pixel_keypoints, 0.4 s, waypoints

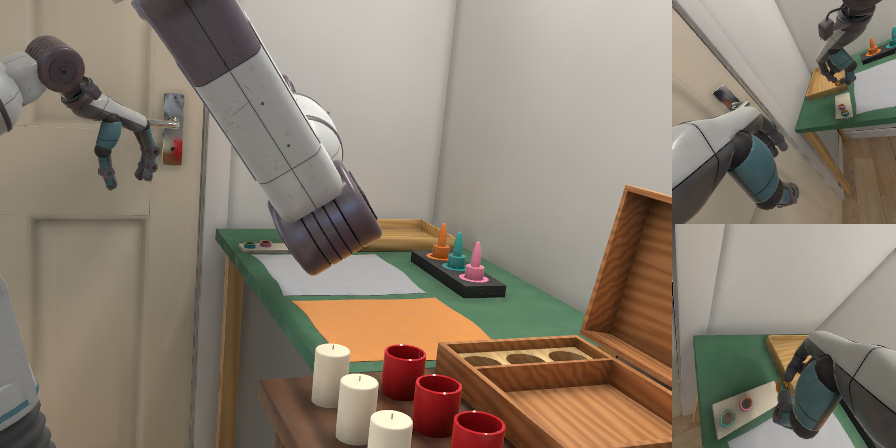R -86 -21 1539, -6 97 25, 48 -19 86, 6, tips 25 39 133, 27 74 135, 9 56 79. L -396 -93 1503, 0 94 33, -60 26 -75, 58, tips 22 -19 153, 30 -97 155, 6 -97 155. Base. Camera 1198, 8 -97 -22

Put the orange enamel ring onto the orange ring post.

R497367490491460492496458489t501510496i502492496m500500500 L287333500275434498310420501t500500500i500500500m500501500 B500500500
